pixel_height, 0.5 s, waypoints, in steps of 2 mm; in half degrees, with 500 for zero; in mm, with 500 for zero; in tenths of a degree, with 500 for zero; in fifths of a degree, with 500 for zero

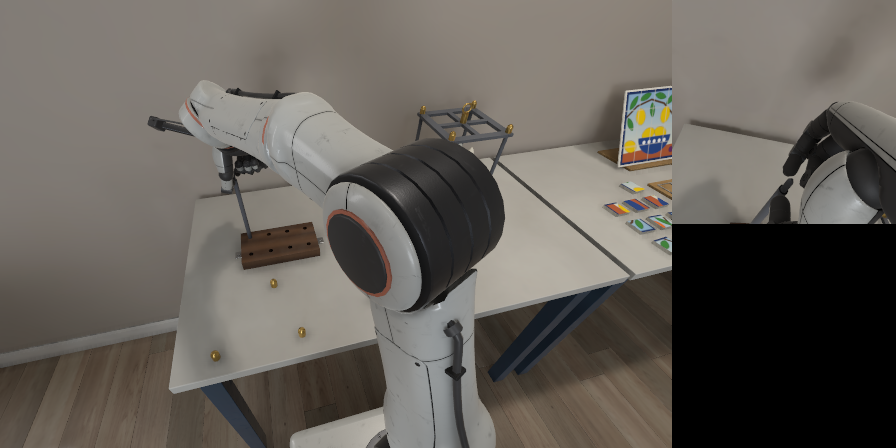R -255 447 637, -20 98 7, 12 -5 99, 13, tips 24 42 154, 25 92 156, 9 62 105, -14 57 94, -30 55 85. Base. Head -14 43. Camera 1496, 0 68 73, 100 0 0

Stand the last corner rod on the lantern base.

R236185518500500500499t500500501i499500499m500500500r500500500l500500500 B500500500
